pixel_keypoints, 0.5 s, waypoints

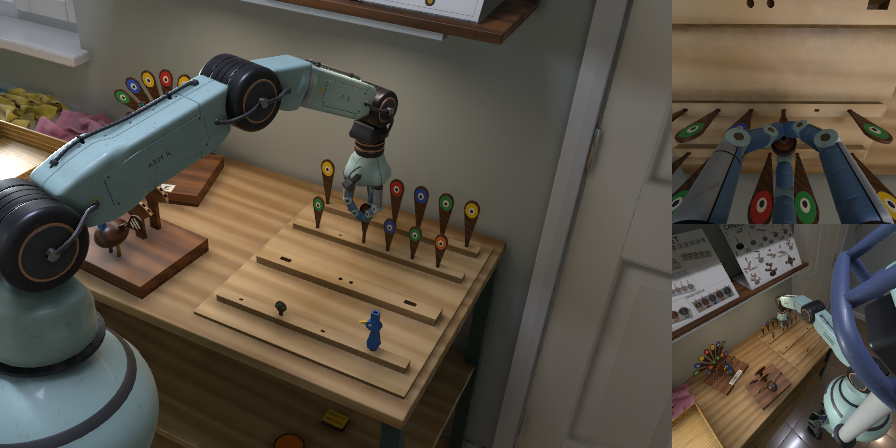R 61 -20 1508, -4 84 55, -54 -48 70, 0, tips 0 -6 145, 6 2 146, -9 6 146. Base. Camera 919, 3 -83 -56

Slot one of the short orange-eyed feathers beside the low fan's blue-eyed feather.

R532393490534476484522461496t500520486i473486477m529483477 B500500500
